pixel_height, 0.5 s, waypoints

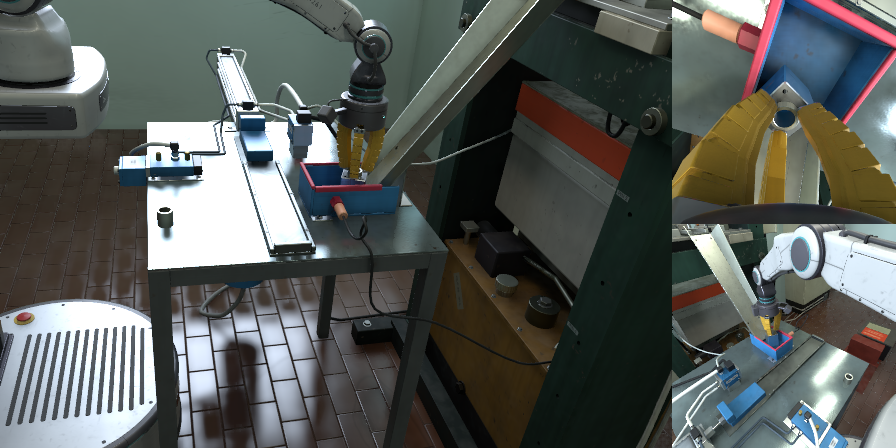R 87 484 1052, 0 100 0, -80 0 60, 24. Camera 564, 5 50 86, 99 -10 0

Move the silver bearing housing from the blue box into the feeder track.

R346167079500472500492
